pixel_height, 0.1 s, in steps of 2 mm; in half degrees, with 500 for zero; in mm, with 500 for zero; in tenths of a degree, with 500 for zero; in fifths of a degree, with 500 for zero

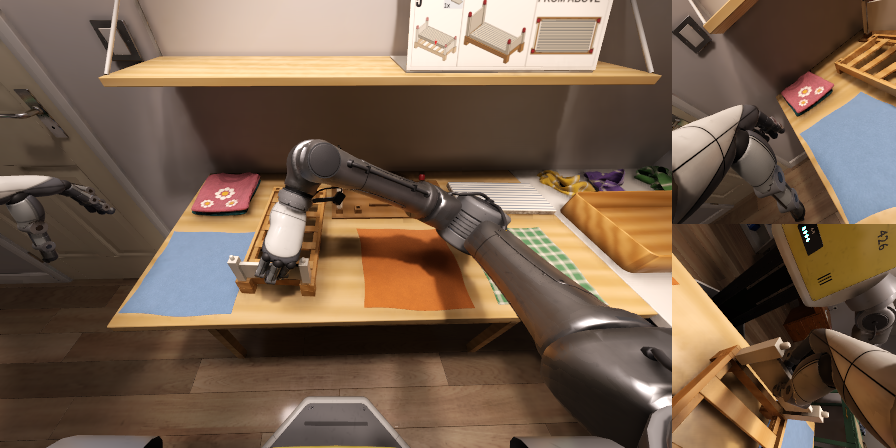R -127 405 263, -45 89 0, -1 -1 -100, 2, tips 17 40 134, 26 57 136, 7 58 134, -12 58 131. L -493 316 297, 0 100 0, 0 0 -100, 104, tips 9 10 133, 25 -112 135, 6 -113 135, -11 -113 131. Base. Head 0 45. Camera 1276, 0 71 70, 100 0 0

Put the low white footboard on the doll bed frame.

R275270434500500500498t506543477i494475487m499489495r500495498 L080229480500500500500 B500500500
